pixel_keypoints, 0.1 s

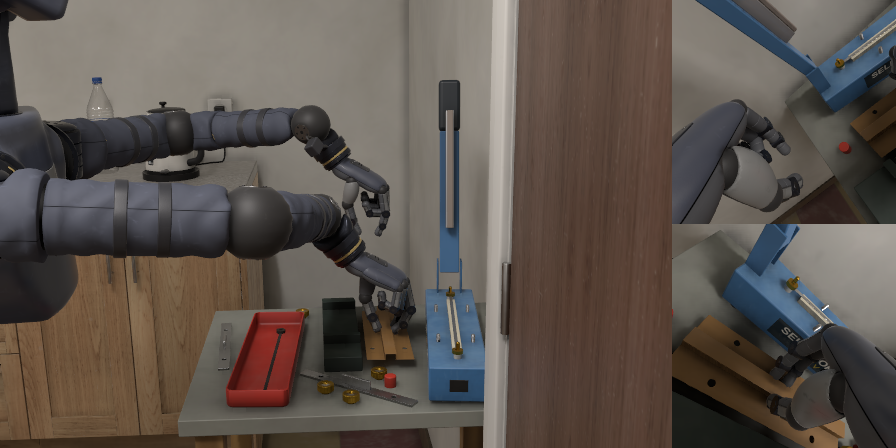R 84 168 1349, 4 97 24, 100 -4 0, 13, tips 15 32 125, 24 61 126, 6 61 126, -10 40 59, -21 40 53. L 60 9 1505, 2 97 24, -99 0 11, 12, tips 15 -28 124, 16 -66 125, 6 -44 74, -10 -40 66, -21 -39 60. Base. Camera 525, -2 -97 -24

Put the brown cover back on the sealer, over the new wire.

R551515490547618490559618490t501516495i499492498m500491497r500501498l500501499 L530412500520506500540506500t500499500i500500500m500500500r500500500l500500500 B500500500
